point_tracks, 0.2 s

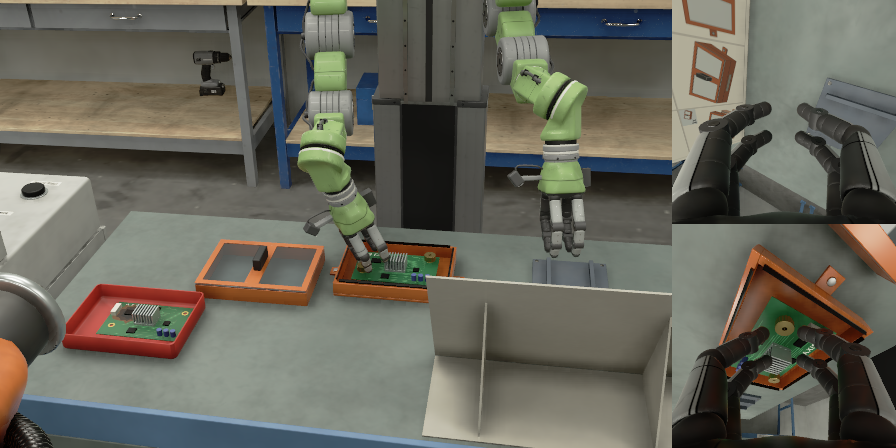R 67 61 1605, 36 74 57, -36 -45 81, 29, tips 18 -23 147, 18 22 146, -18 22 147, -18 -22 146. L 392 39 1440, 5 99 14, 3 -14 99, 27, tips 18 21 146, 18 -21 147, -18 -21 147, -18 21 146. Base. Camera 917, -5 -86 -50
0: (347.5, 208.1, 1.536)
1: (374.6, 260.7, 1.585)
2: (364.5, 248.4, 1.625)
3: (0.018, -0.023, 0.147)
4: (0.018, 0.022, 0.146)
5: (-0.018, 0.022, 0.147)
6: (-0.018, -0.022, 0.146)
10: (560.2, 176.6, 1.423)
11: (557.9, 243.3, 1.463)
12: (564.3, 247.9, 1.417)
13: (0.018, 0.021, 0.146)
14: (0.018, -0.021, 0.147)
15: (-0.018, -0.021, 0.147)
16: (-0.018, 0.021, 0.146)
base: (0.000, 0.000, 0.000)

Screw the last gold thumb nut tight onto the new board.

0: (347.2, 210.9, 1.541)
1: (373.4, 262.5, 1.592)
2: (364.9, 252.1, 1.626)
3: (0.018, -0.018, 0.147)
4: (0.018, 0.017, 0.146)
5: (-0.018, 0.017, 0.147)
6: (-0.018, -0.018, 0.146)
10: (560.3, 176.6, 1.423)
11: (558.0, 243.3, 1.464)
12: (564.4, 248.0, 1.417)
15: (-0.018, -0.022, 0.147)
16: (-0.018, 0.022, 0.146)
